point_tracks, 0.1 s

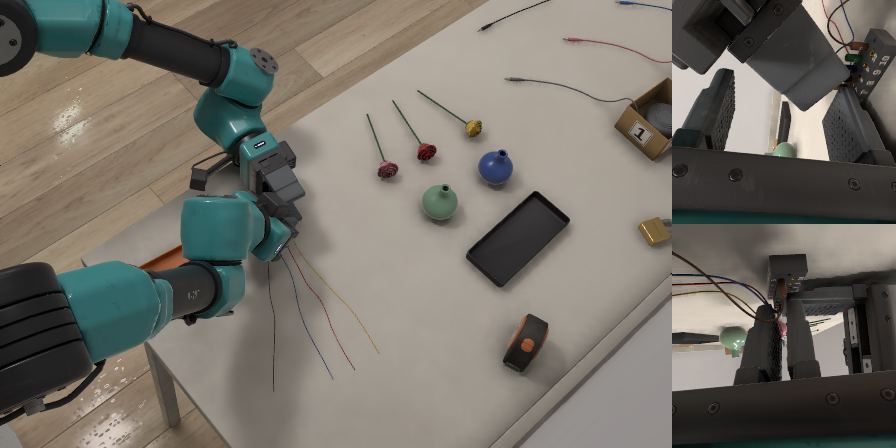R -81 2 1194, 37 -1 93, -72 -63 28, 9. L -69 -26 1192, 53 79 -31, -9 42 90, 70. Camera 1860, 11 -49 -86
0: (240.9, 225.2, 1.082)
1: (286.8, 230.2, 1.190)
2: (273.1, 217.9, 1.198)
10: (247.4, 143.2, 1.230)
11: (286.5, 218.2, 1.233)
12: (289.1, 191.1, 1.152)

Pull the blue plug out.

0: (241.3, 225.9, 1.084)
1: (287.2, 231.0, 1.191)
2: (273.2, 218.4, 1.199)
10: (246.3, 146.5, 1.236)
11: (284.5, 221.8, 1.243)
12: (287.7, 195.4, 1.158)
